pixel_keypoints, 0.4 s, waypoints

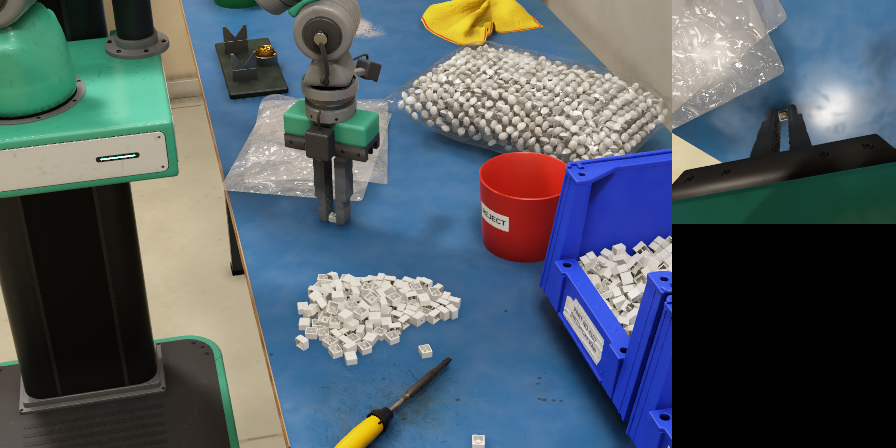R -2 -16 1460, 3 84 54, 91 20 -36, 13. Camera 788, -3 -84 -54

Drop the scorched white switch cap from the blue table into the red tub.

R537273461527400462548405463
